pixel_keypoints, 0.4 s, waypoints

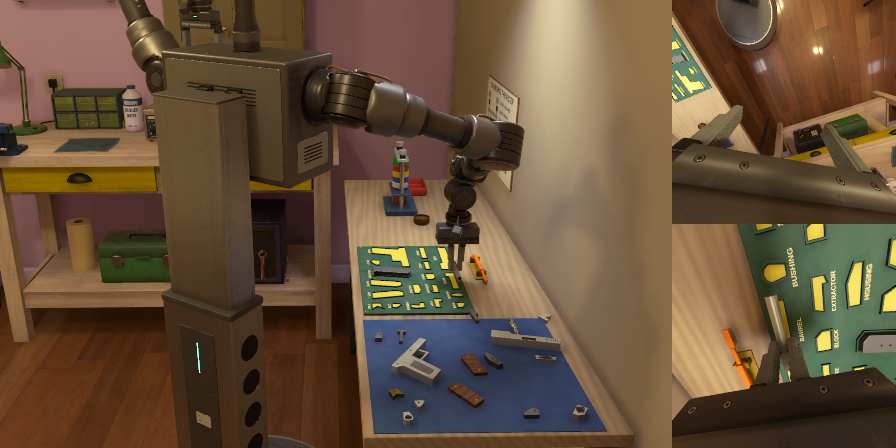R 328 115 1970, 0 93 35, -100 1 -3, 13. L -386 -497 2083, 0 93 36, -84 -20 51, 110. Base. Camera 863, 0 -93 -36

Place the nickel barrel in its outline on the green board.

R618508509619569509610568509 L365181499 B500500500
